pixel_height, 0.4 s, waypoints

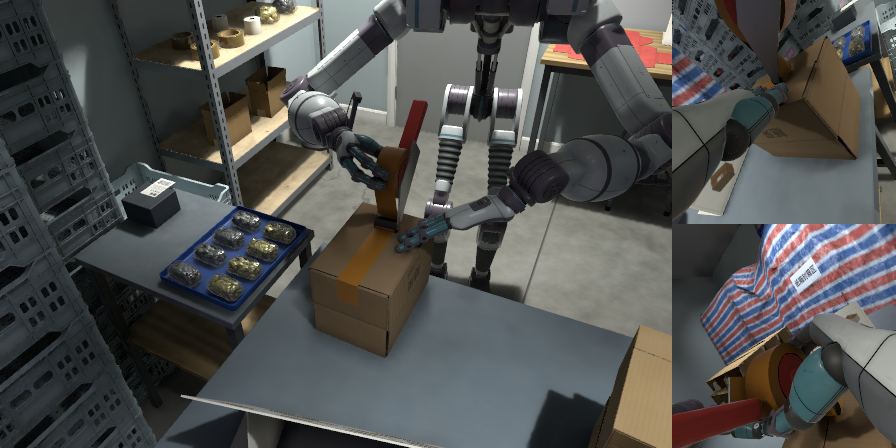R 91 595 938, 81 25 -54, -47 -29 -84, 100, tips 20 0 153, 31 121 155, 6 118 155. L 220 766 837, -21 97 -15, 97 23 11, 38, tips 72 -128 92, 38 -180 116, 6 -192 123. Base. Camera 913, -3 62 79, 100 5 0

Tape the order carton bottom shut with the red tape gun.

R403157312502499499485t506542498i497477503m499488500 L452259142501499497484t500500500i500506506m500507507 B500500500
